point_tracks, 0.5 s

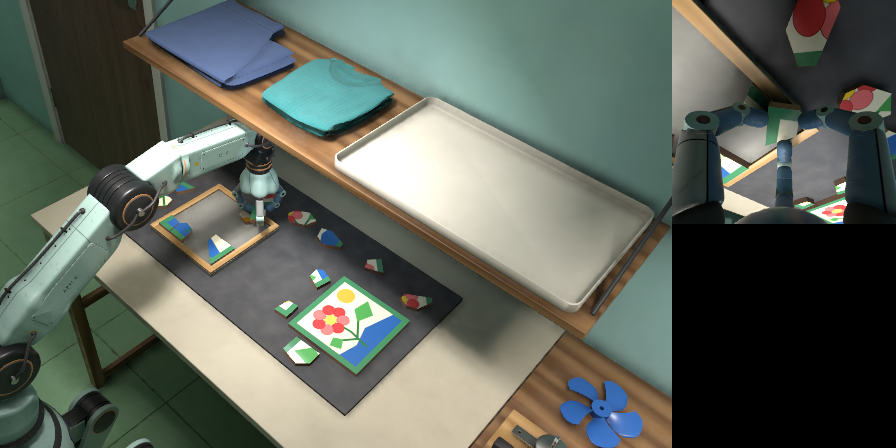R -189 -23 1654, -7 72 69, 91 33 -25, 34, tips 0 -27 133, 21 13 132, -20 12 132. Base. Camera 1178, 7 -72 -69
0: (258.1, 176.0, 1.572)
1: (248.8, 210.0, 1.661)
2: (268.2, 217.1, 1.648)
3: (0.000, -0.027, 0.133)
4: (0.021, 0.013, 0.132)
5: (-0.020, 0.012, 0.132)
base: (0.000, 0.000, 0.000)

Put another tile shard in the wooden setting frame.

0: (226.4, 160.4, 1.604)
1: (224.2, 193.5, 1.698)
2: (231.9, 202.4, 1.676)
3: (0.000, -0.016, 0.127)
4: (0.014, 0.003, 0.127)
5: (-0.015, 0.007, 0.129)
